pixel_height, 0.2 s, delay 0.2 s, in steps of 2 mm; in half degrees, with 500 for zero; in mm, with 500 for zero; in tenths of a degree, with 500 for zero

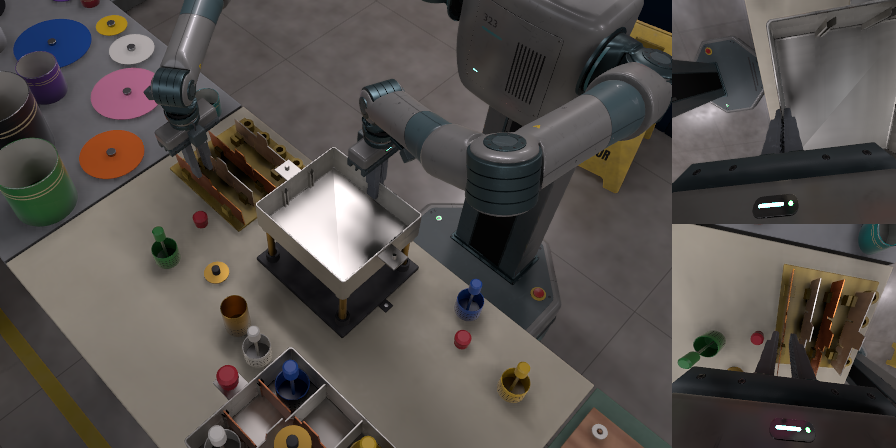R -297 1191 983, 5 100 5, 71 -7 70, 20. L 89 1137 877, 0 100 0, -71 0 -70, 3. Base. Camera 2111, 0 82 57, 100 -1 0

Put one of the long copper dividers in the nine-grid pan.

R201166460 L374188489500500500518 B500500500
